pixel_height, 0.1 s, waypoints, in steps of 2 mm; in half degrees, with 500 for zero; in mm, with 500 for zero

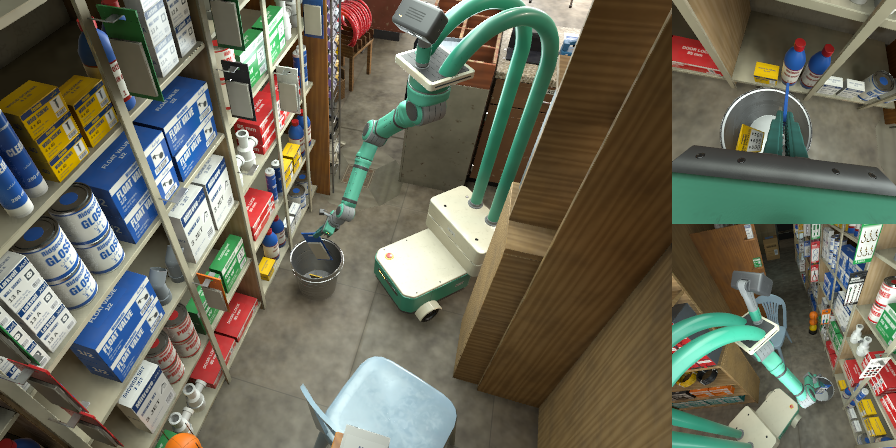R -108 1885 1599, -53 82 21, 30 -5 95, 5. Camera 2296, 0 75 66, 100 0 0

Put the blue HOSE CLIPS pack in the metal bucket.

R316245162499500500496
